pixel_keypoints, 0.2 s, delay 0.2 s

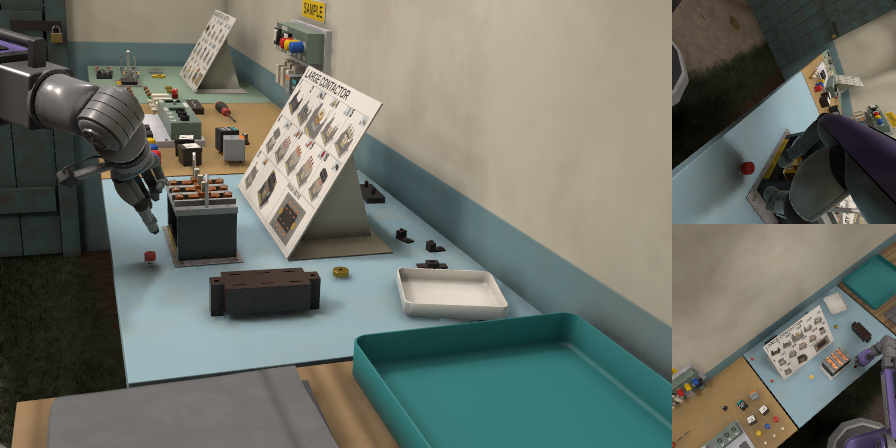R -290 -6 1154, 31 82 49, -41 -35 84, 11, tips 15 26 122, 15 68 123, 6 36 87, -9 32 79, -19 32 70. Base. Camera 479, 5 -94 -34

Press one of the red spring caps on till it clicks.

R278428525315528523311518523t500500500i500500500m500500500r500500499l500500500 B500500500
